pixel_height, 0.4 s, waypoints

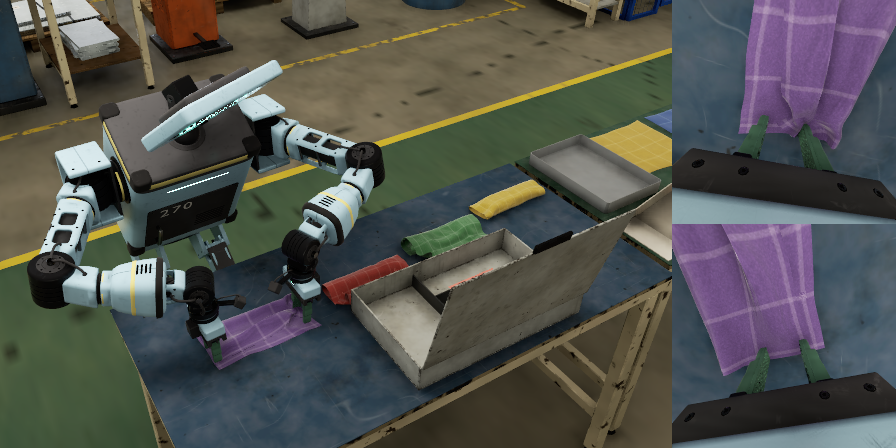R -306 1256 1156, 3 100 2, 53 0 -85, 42. L -97 1257 1285, -3 100 -1, -51 -1 86, 43. Base. Camera 1272, -1 61 80, 100 1 0

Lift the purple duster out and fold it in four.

R211347025500500500501 L301307027499499499499 B500500500
